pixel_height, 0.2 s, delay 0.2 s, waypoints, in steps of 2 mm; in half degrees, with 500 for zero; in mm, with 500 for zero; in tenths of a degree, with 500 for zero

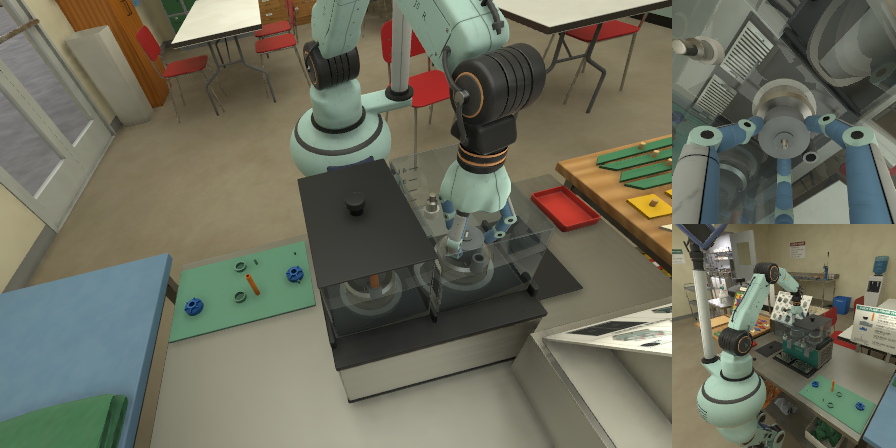R 154 428 368, 0 100 -1, 41 -1 -91, 52, tips 0 -34 146, 30 17 146, -29 17 146. Base. Camera 1418, -10 70 70, 99 15 0

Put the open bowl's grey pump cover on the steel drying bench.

R469212521500499500485t500515495i480488492m519489493 B500500500
